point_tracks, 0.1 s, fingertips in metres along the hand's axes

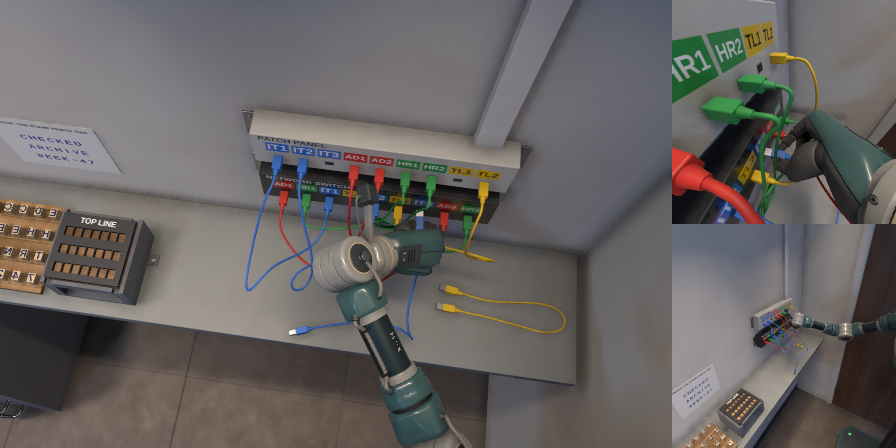R 144 4 1093, 14 -28 95, 99 14 -10, 3, tips 14 33 124, 16 58 126, 7 45 65, -10 43 57, -21 41 52. Base. Camera 2076, 0 -38 -93
0: (418.8, 248.0, 0.979)
1: (412.9, 224.3, 1.094)
2: (426.5, 226.2, 1.092)
3 thumb: (0.014, 0.033, 0.124)
4 index: (0.016, 0.058, 0.126)
5 middle: (0.007, 0.045, 0.065)
6 ring: (-0.010, 0.043, 0.057)
7 little: (-0.021, 0.041, 0.052)
base: (0.000, 0.000, 0.000)

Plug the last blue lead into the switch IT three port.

0: (419.6, 247.6, 0.980)
1: (414.2, 224.2, 1.095)
2: (425.9, 226.0, 1.093)
3 thumb: (0.015, 0.041, 0.122)
4 index: (0.017, 0.049, 0.123)
6 ring: (-0.010, 0.043, 0.056)
base: (0.000, 0.000, 0.001)
